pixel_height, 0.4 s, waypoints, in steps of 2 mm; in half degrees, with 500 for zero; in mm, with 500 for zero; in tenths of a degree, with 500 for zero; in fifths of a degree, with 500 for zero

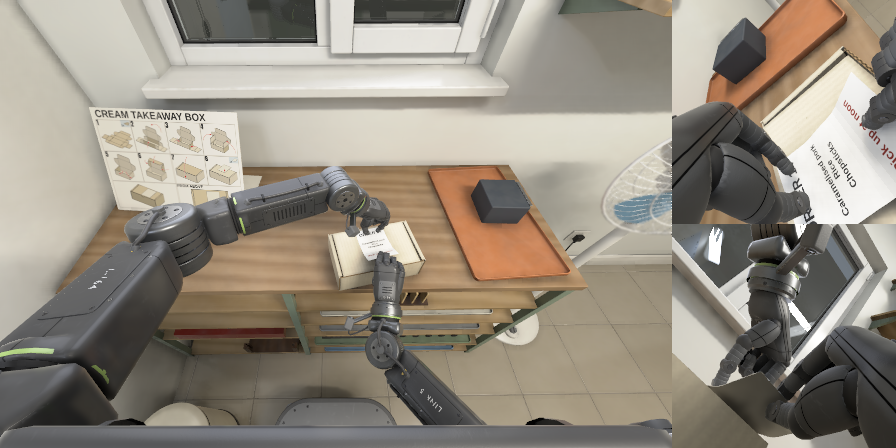R 108 534 325, 14 37 92, -2 -93 38, 0, tips 12 36 104, 14 43 105, 5 38 53, -8 35 47, -18 35 43. L 95 537 403, -2 100 7, -95 0 -31, 8, tips 12 -24 105, 13 -54 105, 5 -37 62, -8 -34 56, -18 -33 50. Base. Head 0 52. Camera 1403, 0 78 62, 100 0 0

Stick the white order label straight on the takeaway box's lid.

R381255434500500500501t502516493i503486493m500500500r500499501l500500500 L371233426500500500501t500500500i501500501m500500500r500500500l500500500 B500500500
